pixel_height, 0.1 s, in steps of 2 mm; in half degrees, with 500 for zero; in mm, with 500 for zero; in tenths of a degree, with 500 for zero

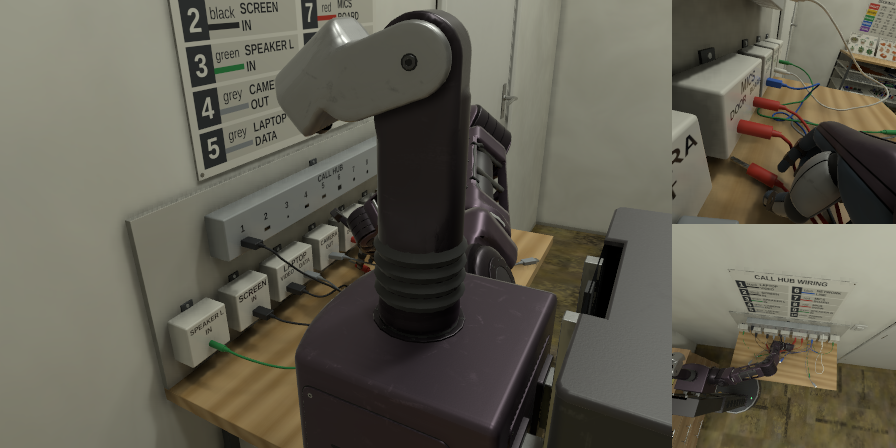R 42 527 1000, -34 87 35, 72 0 70, 13, tips 13 22 104, 13 57 105, 5 37 62, -9 34 56, -18 32 50. Base. Camera 1422, -2 40 92, 100 5 0

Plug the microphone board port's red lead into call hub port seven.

R366261445500500500501t500500500i500500500m500500500r500500500l500500500 B500500500
